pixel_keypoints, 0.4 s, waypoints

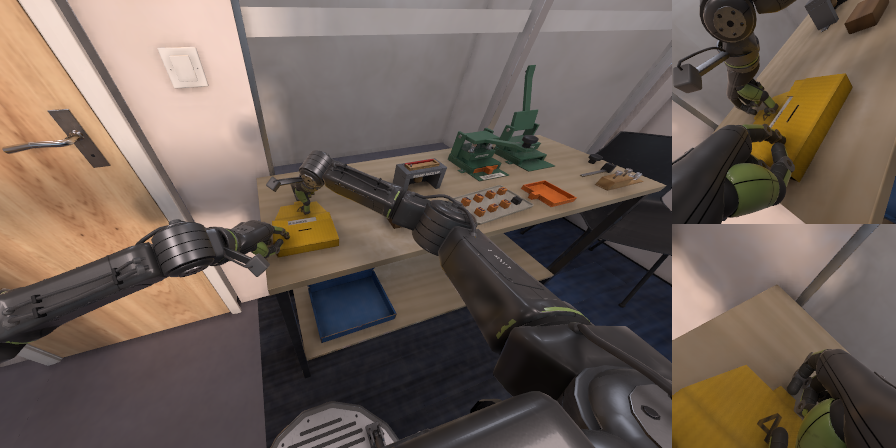R -110 -56 713, -3 69 72, -44 -66 61, 21, tips 16 23 106, 16 75 109, 6 43 75, -10 40 66, -22 39 59. L -157 76 532, 6 60 80, -33 77 -55, 0, tips 33 -78 94, 29 -110 121, 6 -40 64, -10 -38 58, -22 -37 55. Base. Camera 1243, 0 -73 -68

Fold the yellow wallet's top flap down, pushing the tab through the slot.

R464431482468483493463467496t501495502i501496498m500500500r500500500l500500500 L416503506430555499436540507t500500500i500503502m500500500r500500500l500500501 B500500500
